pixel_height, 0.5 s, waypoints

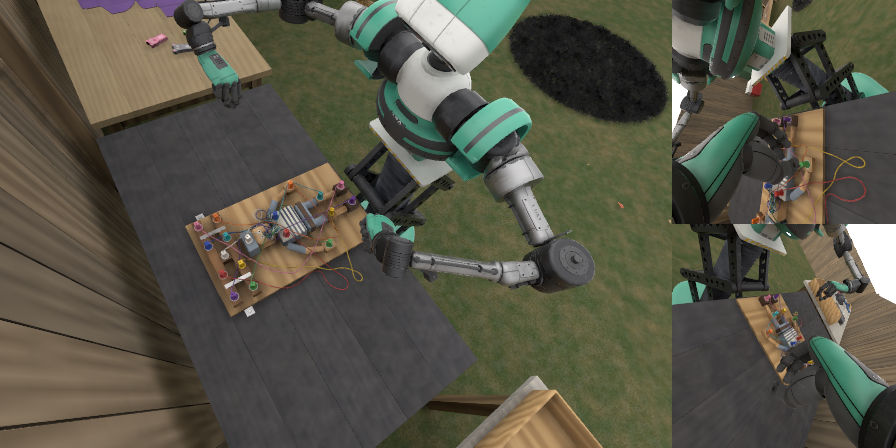R -233 704 749, -11 98 -17, 83 0 -56, 11, tips 22 31 124, 21 63 126, 5 50 120, -9 33 67, -20 34 60. L 171 746 347, -32 94 12, -33 1 -94, 11, tips 22 -30 125, 21 -64 125, 5 -49 118, -9 -33 67, -20 -34 60. Base. Camera 928, 11 88 46, 99 -12 0

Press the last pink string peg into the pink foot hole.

R227101224500500500501t500500500i500500500m500500500r500500500l501500500 L372275182495481485501t501500500m500500501r500500501l501500500 B500500500
